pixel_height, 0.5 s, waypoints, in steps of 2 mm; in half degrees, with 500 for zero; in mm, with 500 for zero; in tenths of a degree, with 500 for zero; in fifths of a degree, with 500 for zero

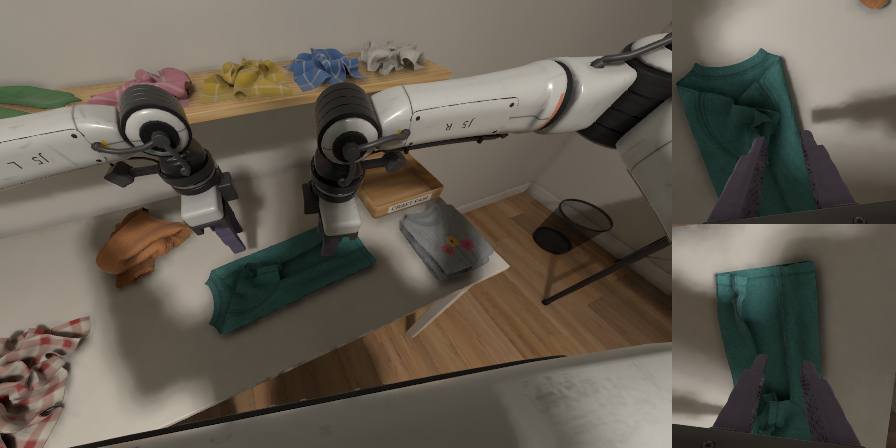R -20 370 260, -12 98 14, 20 16 -97, 38. L -209 383 275, -1 100 8, -36 -8 93, 38. Base. Head -9 51. Camera 1285, 0 78 63, 100 0 0

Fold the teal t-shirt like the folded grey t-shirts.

R260284441499550520500 L214254437502430496497 B500500500
